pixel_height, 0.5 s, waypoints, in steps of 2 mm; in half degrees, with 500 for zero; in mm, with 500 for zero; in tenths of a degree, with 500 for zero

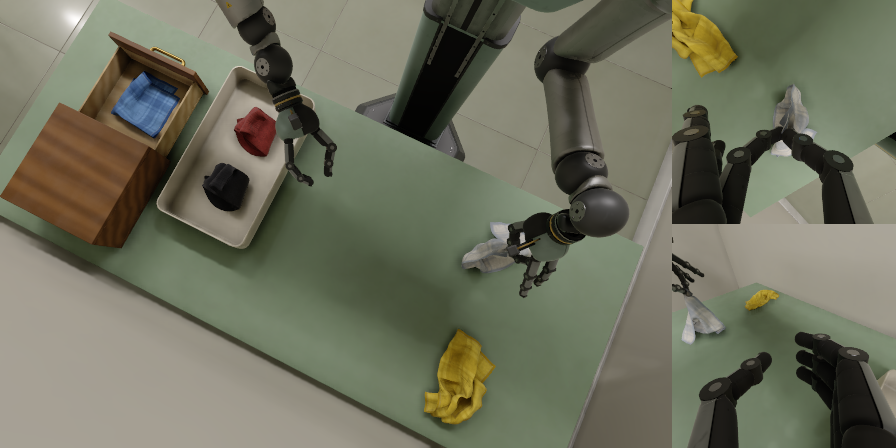R -42 785 220, 36 38 -85, -92 0 -39, 27, tips 0 -23 145, 23 21 146, 0 22 147, -23 21 146. L 383 804 54, -12 98 -19, -32 14 94, 0, tips 0 6 143, 23 -89 140, 0 -5 148, -23 -78 145. Base. Camera 1783, 0 99 14, 100 0 0

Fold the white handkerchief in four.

R316173498501500500499t500500500i500500500m500501500r500501500 L506258514486534503501t500478486i500499500m500541468r500500500 B500500500
